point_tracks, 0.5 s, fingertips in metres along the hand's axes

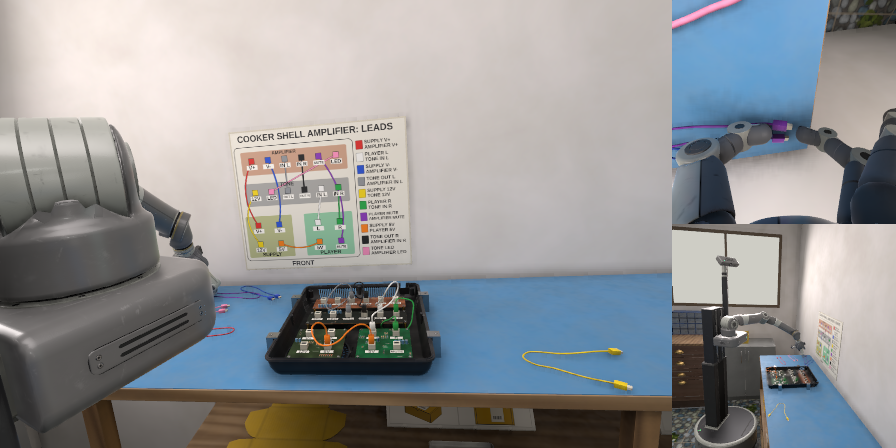R -454 230 1235, 5 82 56, -96 -11 25, 29, tips 0 -27 158, 30 125 157, 0 25 160, -30 125 157. Base. Camera 437, -8 -98 -19
0: (189.2, 264.6, 1.167)
1: (205.6, 293.1, 1.229)
2: (192.8, 290.8, 1.241)
3 thumb: (0.000, -0.027, 0.158)
4 index: (0.030, 0.125, 0.157)
5 middle: (0.000, 0.025, 0.160)
6 ring: (-0.030, 0.125, 0.157)
base: (0.000, 0.000, 0.000)

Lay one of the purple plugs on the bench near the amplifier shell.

0: (189.0, 266.0, 1.167)
1: (204.5, 294.2, 1.229)
2: (193.5, 292.2, 1.240)
3 thumb: (0.000, -0.023, 0.158)
5 middle: (0.000, 0.020, 0.160)
6 ring: (-0.030, 0.124, 0.158)
